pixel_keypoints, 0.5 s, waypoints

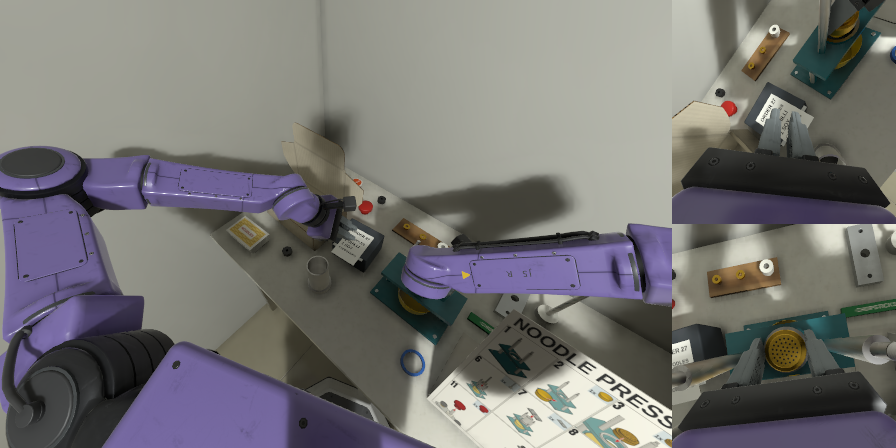R 225 128 610, 34 24 91, 74 52 -41, 56. L 34 21 635, 59 34 73, -22 94 -27, 15. Base. Camera 693, 0 -62 -79

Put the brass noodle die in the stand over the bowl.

R590577514577568508601593516 L482484500 B501500500
